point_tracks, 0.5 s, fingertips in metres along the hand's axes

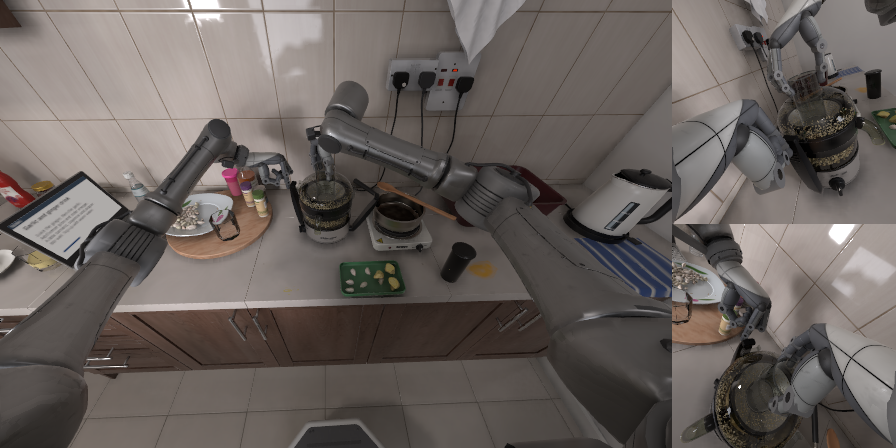R -41 -160 678, -1 72 69, -45 -62 64, 55, tips 12 13 134, 25 82 135, 7 86 135, -11 81 131. L -162 -128 744, 42 71 57, -80 58 -14, 0, tips 22 -47 87, 19 -51 134, 7 -47 80, -11 -44 72. Base. Head -3 43. Camera 600, 0 -73 -68
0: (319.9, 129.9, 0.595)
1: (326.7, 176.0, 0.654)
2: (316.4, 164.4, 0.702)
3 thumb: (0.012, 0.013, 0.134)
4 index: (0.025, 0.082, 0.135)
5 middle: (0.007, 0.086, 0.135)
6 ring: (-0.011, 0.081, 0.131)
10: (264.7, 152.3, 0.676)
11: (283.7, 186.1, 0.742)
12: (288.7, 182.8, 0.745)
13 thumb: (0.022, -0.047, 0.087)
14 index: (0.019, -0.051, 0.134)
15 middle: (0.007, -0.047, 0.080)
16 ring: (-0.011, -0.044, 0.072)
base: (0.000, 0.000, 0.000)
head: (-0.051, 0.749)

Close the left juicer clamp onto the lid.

0: (320.5, 130.6, 0.595)
1: (325.7, 175.3, 0.659)
2: (317.4, 165.9, 0.697)
3 thumb: (0.014, 0.051, 0.125)
4 index: (0.023, 0.060, 0.130)
5 middle: (0.006, 0.074, 0.133)
6 ring: (-0.011, 0.076, 0.130)
10: (268.0, 151.9, 0.674)
11: (286.8, 185.9, 0.740)
12: (291.8, 182.5, 0.743)
13 thumb: (0.022, -0.047, 0.086)
14 index: (0.018, -0.050, 0.134)
15 middle: (0.007, -0.046, 0.081)
16 ring: (-0.010, -0.043, 0.072)
